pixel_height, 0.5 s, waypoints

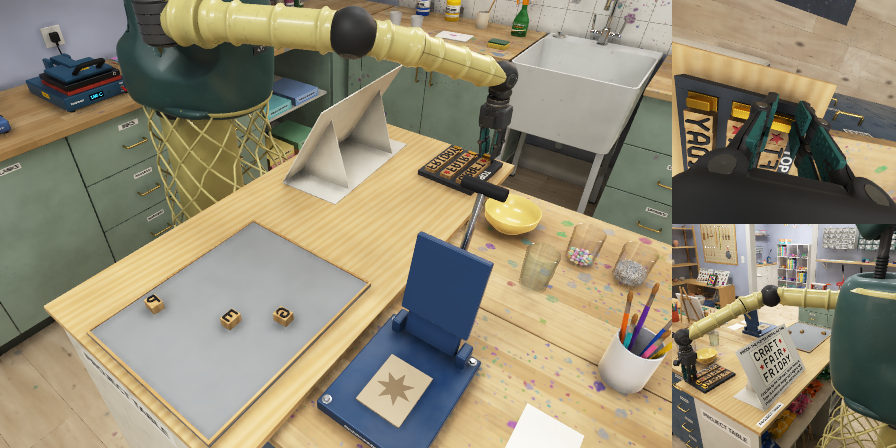R 476 722 1281, 5 100 -4, 76 -6 -65, 25. Base. Camera 770, 0 62 79, 100 0 0

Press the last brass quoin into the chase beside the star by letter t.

R489153036505500505491
